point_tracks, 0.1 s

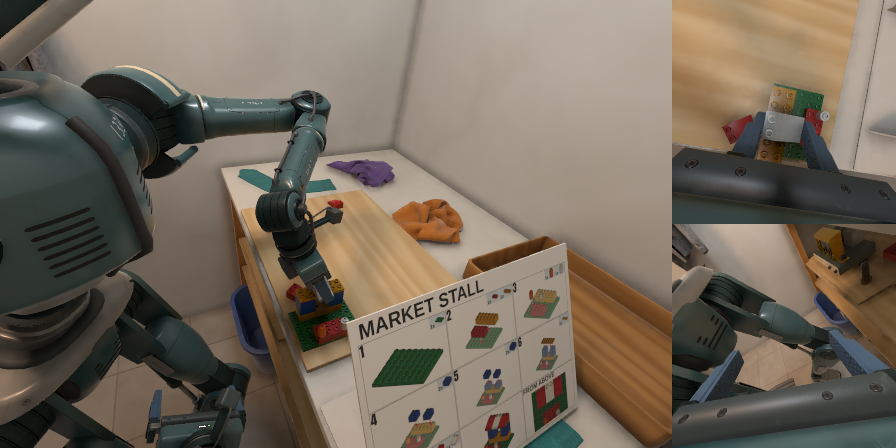R -245 303 551, -45 -14 88, 86 18 47, 110. L -29 126 632, 28 70 66, 41 53 -74, 47. Base. Camera 1361, 8 -82 -57
0: (200.5, 448.5, 0.446)
1: (153.2, 398.8, 0.521)
2: (233.0, 393.2, 0.582)
10: (299.4, 247.0, 0.553)
11: (327.3, 297.4, 0.607)
12: (314.6, 274.8, 0.656)
base: (0.000, 0.000, 0.000)

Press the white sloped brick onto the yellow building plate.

0: (200.6, 448.5, 0.446)
1: (153.3, 398.8, 0.521)
2: (233.1, 393.2, 0.582)
10: (299.9, 247.0, 0.553)
11: (329.0, 301.0, 0.601)
12: (312.7, 271.9, 0.664)
